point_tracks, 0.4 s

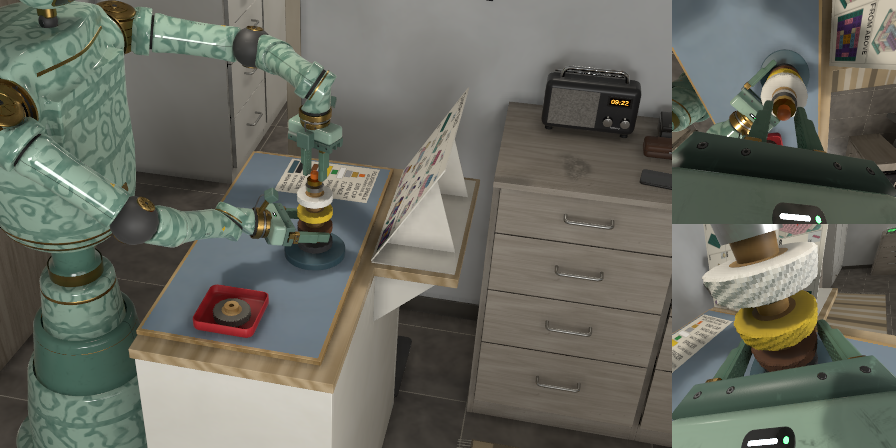R -43 5 2102, 92 4 40, 32 51 -80, 88. L -46 -113 2024, -2 83 55, 82 33 -47, 31. Base. Camera 1245, 1 -83 -55
0: (265.5, 222.6, 2.054)
1: (308.6, 213.0, 2.145)
2: (323.4, 237.5, 2.058)
10: (314.2, 121.8, 1.957)
11: (323.5, 174.7, 2.011)
12: (304.4, 167.5, 2.036)
base: (0.000, 0.000, 0.000)

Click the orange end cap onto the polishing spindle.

0: (264.5, 222.4, 2.052)
1: (306.8, 211.4, 2.148)
2: (323.2, 238.8, 2.053)
10: (314.3, 121.0, 1.956)
11: (325.0, 174.7, 2.008)
12: (302.9, 166.1, 2.037)
